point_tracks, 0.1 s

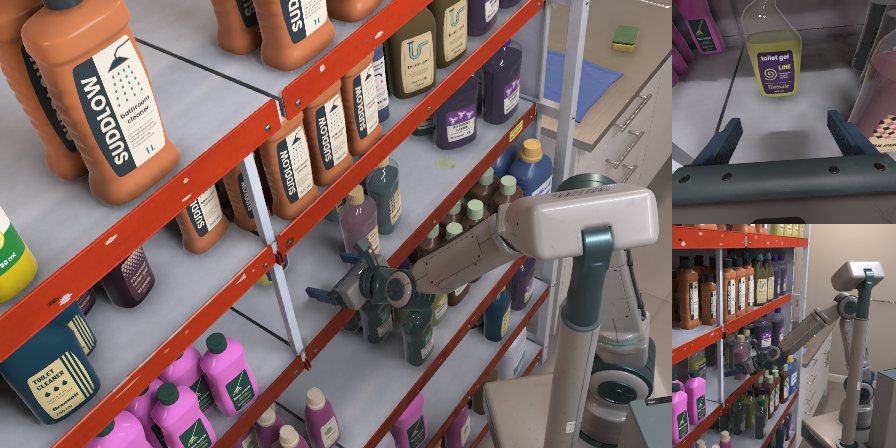R -13 101 1555, -65 -7 76, 63 -62 47, 96. Camera 2370, -12 -69 -71
0: (369.9, 281.7, 1.464)
1: (309.8, 293.3, 1.528)
2: (346.8, 255.2, 1.582)

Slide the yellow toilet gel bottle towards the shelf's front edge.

0: (350.1, 277.4, 1.485)
1: (291.1, 288.8, 1.547)
2: (327.9, 251.2, 1.602)
